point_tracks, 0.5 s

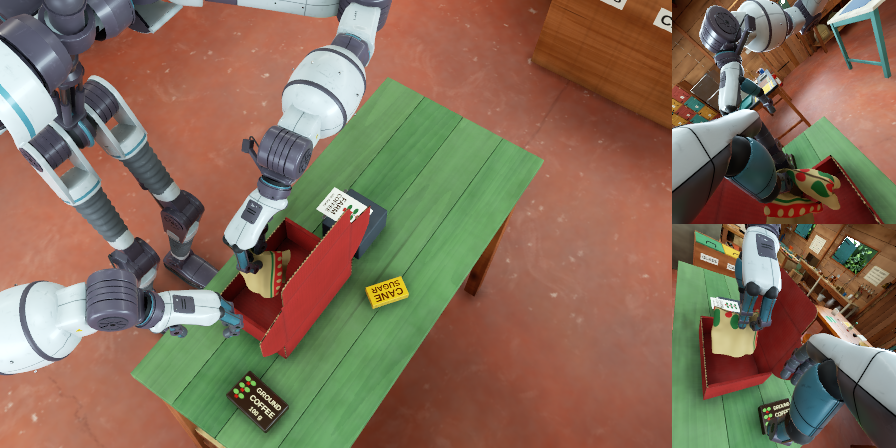R -255 199 1394, 0 49 87, 99 -14 8, 66, tips 21 15 153, 30 101 155, 6 101 155. L -169 68 1473, 5 60 80, 59 -66 47, 0, tips 19 -43 153, 31 -61 154, 5 -63 154. Base. Camera 1565, 0 -49 -87
0: (192.2, 301.5, 1.290)
1: (180.7, 329.7, 1.391)
2: (225.3, 322.9, 1.398)
3: (0.021, 0.015, 0.153)
4: (0.030, 0.101, 0.155)
5: (0.006, 0.101, 0.155)
10: (243.3, 220.6, 1.378)
11: (255.2, 253.0, 1.478)
12: (248.9, 259.6, 1.469)
13: (0.019, -0.043, 0.153)
14: (0.031, -0.061, 0.154)
15: (0.005, -0.063, 0.154)
base: (0.000, 0.000, 0.000)

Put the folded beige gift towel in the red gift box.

0: (192.5, 301.7, 1.290)
1: (181.0, 329.8, 1.391)
2: (225.6, 323.1, 1.398)
10: (260.0, 246.3, 1.432)
11: (274.7, 278.4, 1.527)
12: (268.7, 285.0, 1.518)
13: (0.025, -0.076, 0.140)
14: (0.028, -0.039, 0.145)
15: (0.006, -0.054, 0.149)
